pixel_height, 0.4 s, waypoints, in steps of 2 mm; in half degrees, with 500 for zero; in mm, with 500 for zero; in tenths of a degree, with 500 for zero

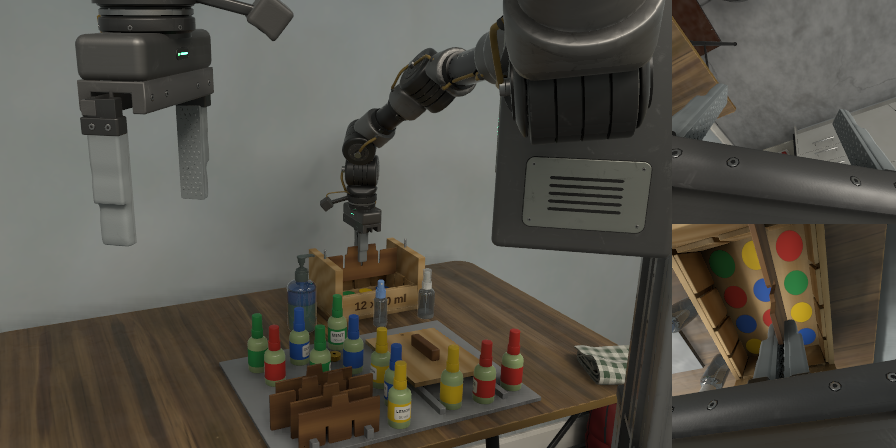R 61 579 1628, 0 100 0, -40 0 92, 4. L -128 141 511, 0 100 0, -23 0 -97, 110. Base. Camera 1441, 0 29 96, 100 0 0

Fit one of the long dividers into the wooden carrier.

R360269414500500500496 L159202650 B500500500
